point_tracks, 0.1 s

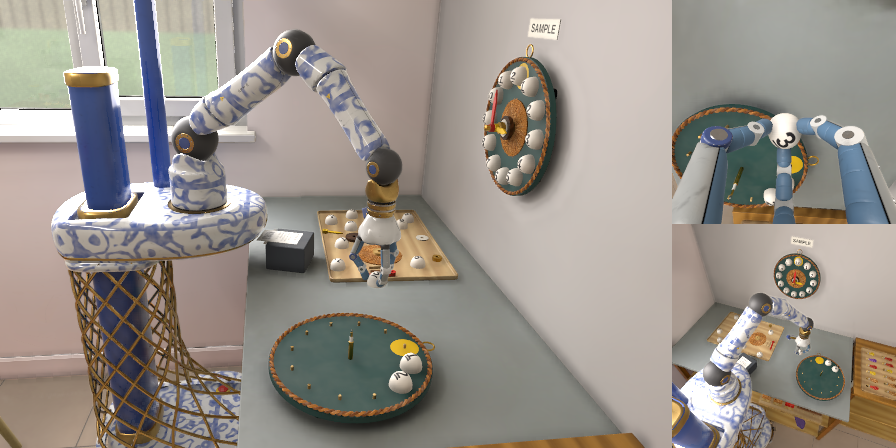R 90 115 1139, -3 92 38, 96 13 -24, 31, tips 0 -23 146, 22 12 145, -19 11 146. Base. Camera 660, 3 -92 -38
0: (379.1, 224.9, 1.093)
1: (364.6, 273.1, 1.145)
2: (387.1, 276.6, 1.133)
3: (0.000, -0.023, 0.146)
4: (0.022, 0.012, 0.145)
5: (-0.019, 0.011, 0.146)
base: (0.000, 0.000, 0.000)

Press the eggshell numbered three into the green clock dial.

0: (378.4, 232.7, 1.042)
1: (366.9, 283.0, 1.094)
2: (383.2, 286.3, 1.082)
3: (0.000, -0.006, 0.138)
4: (0.001, 0.001, 0.134)
5: (0.001, -0.002, 0.134)
